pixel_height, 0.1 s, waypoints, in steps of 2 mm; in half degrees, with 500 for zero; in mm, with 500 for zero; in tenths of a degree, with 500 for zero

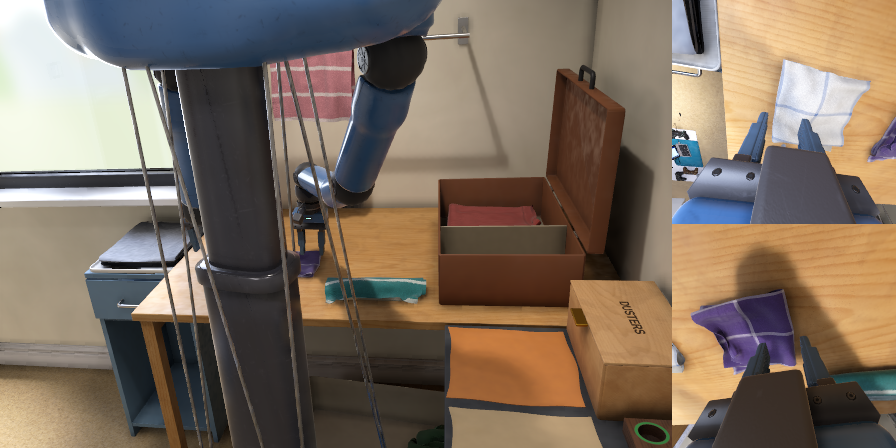R -122 699 1510, -4 100 1, 99 4 -14, 45. L -450 699 1589, 5 100 -1, 98 -5 -18, 45. Base. Camera 1516, -3 38 92, 100 8 0

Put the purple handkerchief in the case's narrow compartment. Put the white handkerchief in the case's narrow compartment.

R311250406500502501500 L203246406500498500500 B500500500
